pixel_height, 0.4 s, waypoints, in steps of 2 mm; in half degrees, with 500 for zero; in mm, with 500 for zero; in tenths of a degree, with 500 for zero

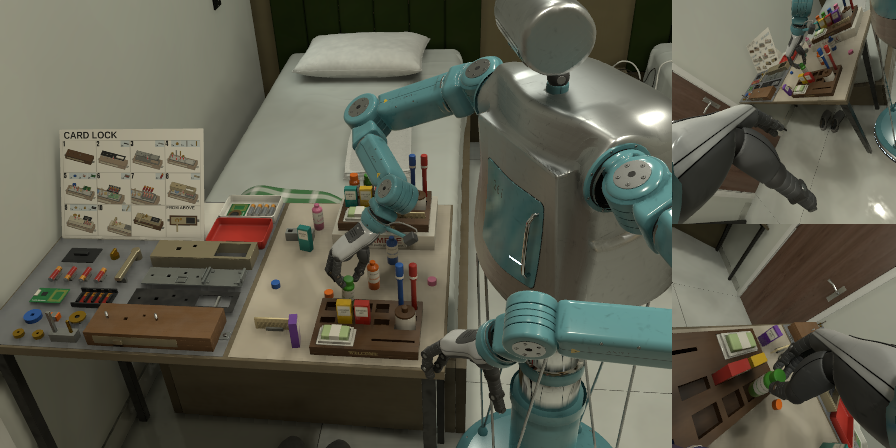R -57 941 1194, -10 99 12, -95 -6 -31, 14, tips 15 33 125, 24 63 126, 7 61 125. L 125 810 743, 0 100 0, 72 0 -69, 96, tips 15 12 123, 21 -106 124, 4 -106 125. Base. Camera 1854, -5 55 83, 100 9 0

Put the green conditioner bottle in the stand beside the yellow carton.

R349279454501501501487t501509498i499495499m500495498 L465385523500499500500 B500500500
